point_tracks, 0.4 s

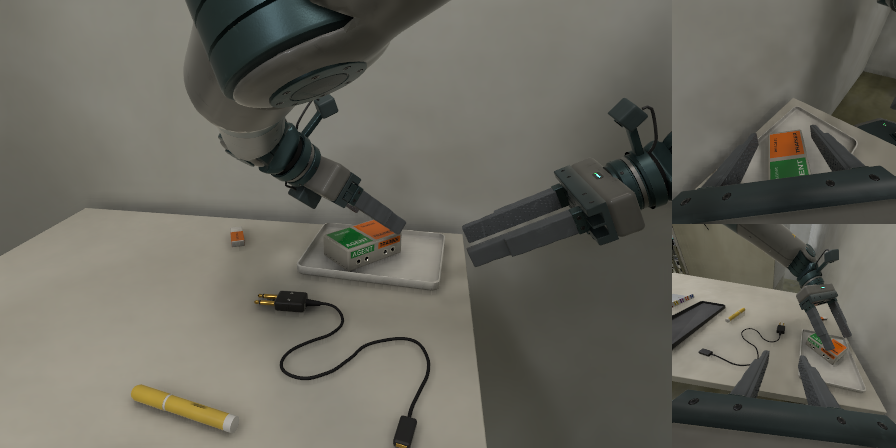R 176 23 583, -87 38 32, 16 -41 90, 54. L 63 -17 758, 64 38 66, 57 33 -75, 96. Camera 372, -1 -91 -41
0: (574.9, 203.6, 0.544)
1: (479.4, 255.2, 0.550)
2: (472.6, 228.8, 0.616)
10: (325.1, 179.9, 0.679)
11: (397.5, 224.7, 0.715)
12: (352.3, 202.0, 0.802)

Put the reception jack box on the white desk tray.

0: (575.0, 203.7, 0.544)
1: (479.4, 255.4, 0.550)
2: (472.6, 228.9, 0.616)
10: (308.3, 137.2, 0.637)
11: (386.4, 186.8, 0.672)
12: (340.2, 167.4, 0.760)
